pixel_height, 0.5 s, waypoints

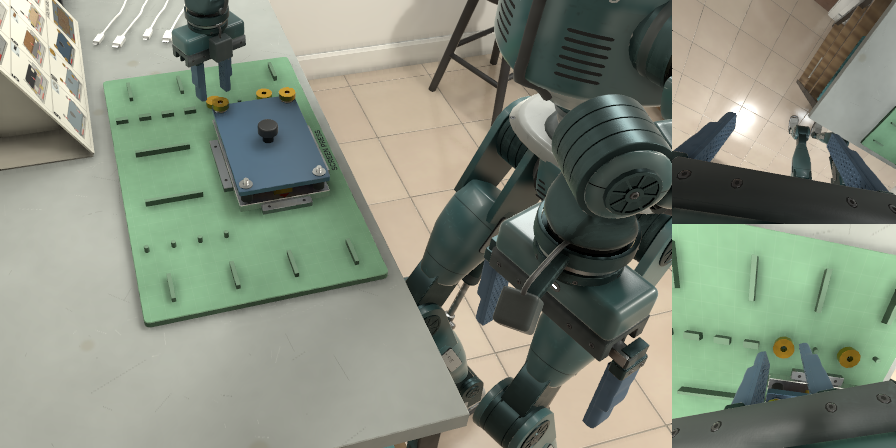R -181 792 1136, 0 100 0, 77 0 64, 37. L 184 523 389, 0 100 0, -58 0 81, 110. Base. Camera 842, 2 70 72, 100 -3 0

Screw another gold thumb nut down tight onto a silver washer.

R213096032500500500500 L540356319
